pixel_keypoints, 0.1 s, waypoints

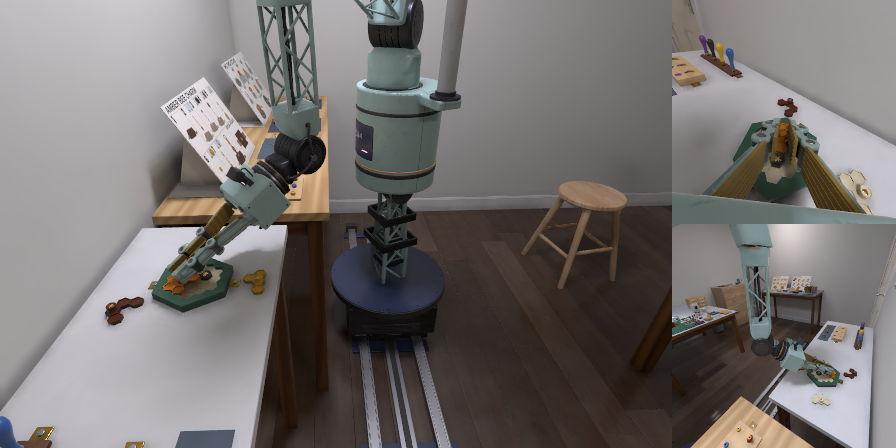R -304 87 772, -67 72 -17, -61 -40 69, 15. Base. Camera 1316, -1 -86 -51

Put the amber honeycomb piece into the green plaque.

R391499499352572496345555505 B500500500
